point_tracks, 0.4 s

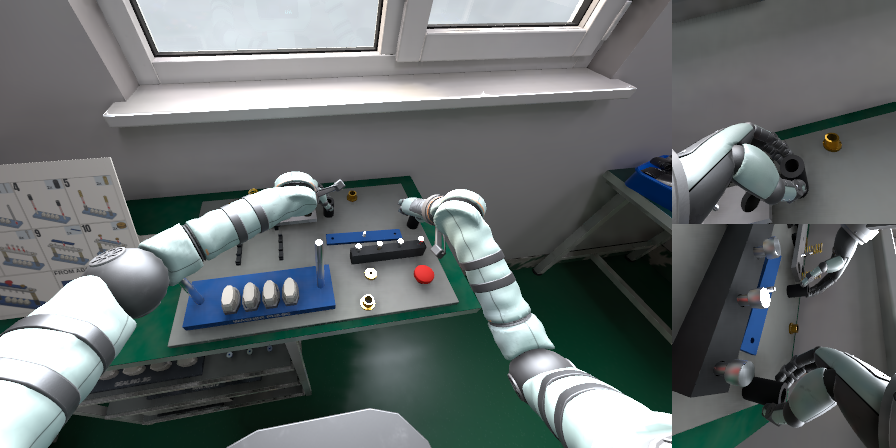R 206 -24 682, 36 15 92, -80 -47 39, 30, tips 13 18 105, 20 60 105, 5 62 105. L -24 -58 702, 46 42 78, 39 70 -60, 29, tips 13 -18 104, 20 -59 106, 5 -60 105. Base. Head -9 41. Camera 551, 2 -65 -76
0: (410.0, 203.3, 0.572)
1: (423.3, 218.1, 0.672)
2: (405.8, 209.3, 0.692)
3: (0.013, 0.018, 0.105)
4: (0.020, 0.060, 0.105)
5: (0.005, 0.062, 0.105)
10: (300.6, 176.4, 0.608)
11: (329.3, 207.5, 0.687)
12: (322.6, 195.5, 0.716)
13: (0.013, -0.018, 0.104)
14: (0.020, -0.059, 0.106)
15: (0.005, -0.060, 0.105)
base: (0.000, 0.000, 0.000)
head: (-0.161, 0.715)

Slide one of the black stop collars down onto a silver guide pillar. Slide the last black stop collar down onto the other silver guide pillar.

0: (409.2, 205.0, 0.576)
1: (421.7, 218.9, 0.678)
2: (405.9, 211.1, 0.695)
3: (0.013, 0.019, 0.105)
4: (0.020, 0.059, 0.106)
5: (0.005, 0.055, 0.105)
10: (300.7, 178.3, 0.612)
11: (328.8, 208.3, 0.693)
12: (322.9, 197.8, 0.719)
14: (0.020, -0.056, 0.106)
15: (0.005, -0.052, 0.105)
